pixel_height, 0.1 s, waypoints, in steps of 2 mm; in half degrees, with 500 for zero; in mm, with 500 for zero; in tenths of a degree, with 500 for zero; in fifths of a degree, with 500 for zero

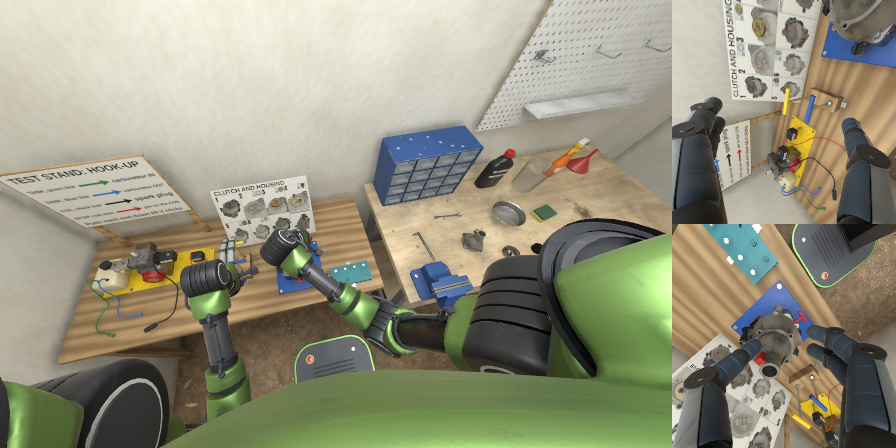R -115 742 320, 2 100 1, -37 1 -93, 49, tips 0 -34 145, 12 33 146, -12 33 146. L -324 685 282, -21 64 74, 18 77 -62, 126, tips 0 75 145, 12 -74 147, -12 -74 147. Base. Head -12 58. Camera 1834, 0 85 53, 100 0 0

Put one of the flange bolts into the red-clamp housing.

R303257546499500500499t500501500i500500500m500500500 L236261575500500500500 B476482500 E498500
